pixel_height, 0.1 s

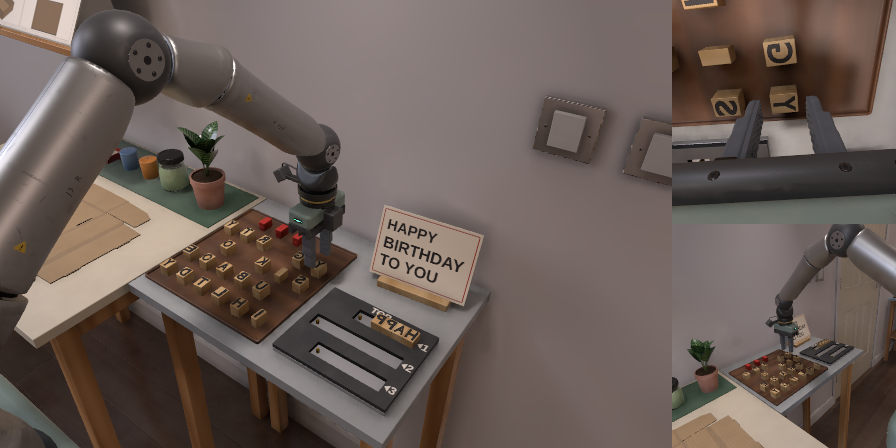R -24 595 784, 0 100 0, 57 0 82, 38. Base. Camera 645, 1 56 83, 100 -2 0

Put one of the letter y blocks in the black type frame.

R317258040500500500500 B500500500
